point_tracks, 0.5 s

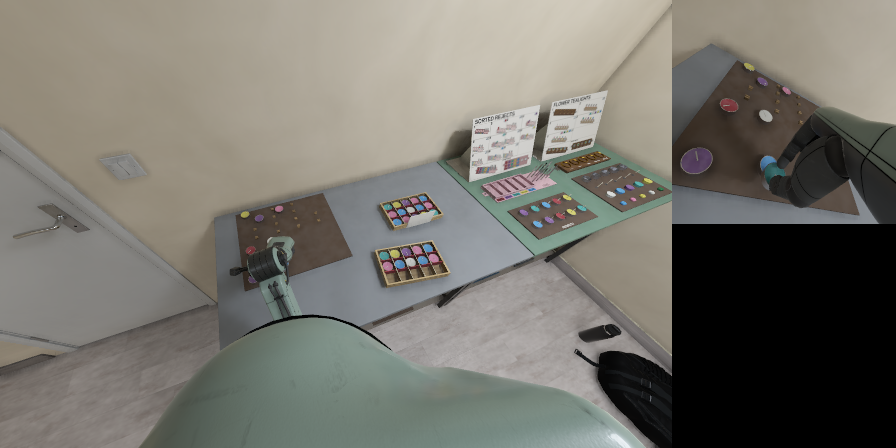R -192 138 793, -1 61 80, -3 -80 60, 5, tips 20 37 149, 22 70 150, 8 53 80, -13 50 70. Base. Head -20 52. Camera 1635, 0 -62 -79
0: (273.6, 243.9, 0.698)
1: (280.4, 265.1, 0.786)
2: (281.2, 258.7, 0.801)
3: (0.020, 0.037, 0.149)
4: (0.022, 0.070, 0.150)
5: (0.008, 0.053, 0.080)
6: (-0.013, 0.050, 0.070)
base: (0.000, 0.000, 0.000)
head: (-0.350, 0.906)

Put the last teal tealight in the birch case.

0: (312.5, 243.1, 0.697)
1: (314.9, 263.8, 0.786)
2: (315.6, 258.7, 0.798)
3: (0.020, 0.047, 0.146)
4: (0.023, 0.060, 0.147)
5: (0.008, 0.054, 0.077)
6: (-0.013, 0.051, 0.069)
head: (-0.348, 0.907)
